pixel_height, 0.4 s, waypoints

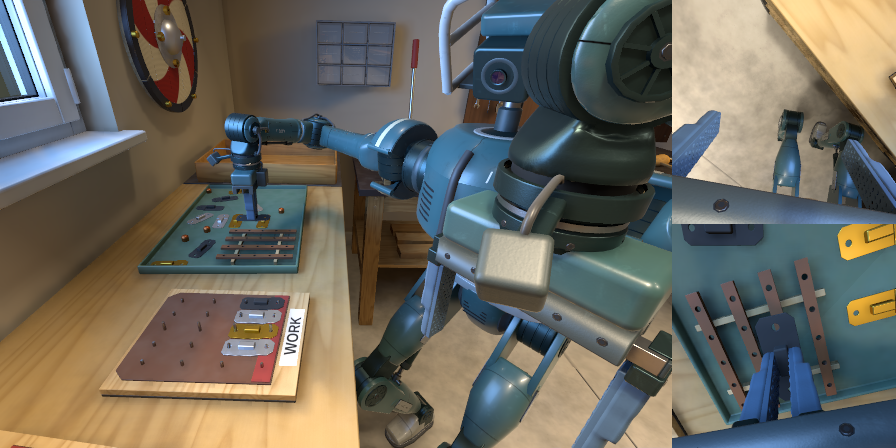R -202 360 747, 0 100 0, 2 0 100, 11. L 125 205 168, 0 100 0, -58 0 82, 110. Base. Camera 455, 1 46 89, 100 -2 0

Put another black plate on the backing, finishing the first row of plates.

R247244094500500500489 B500500500
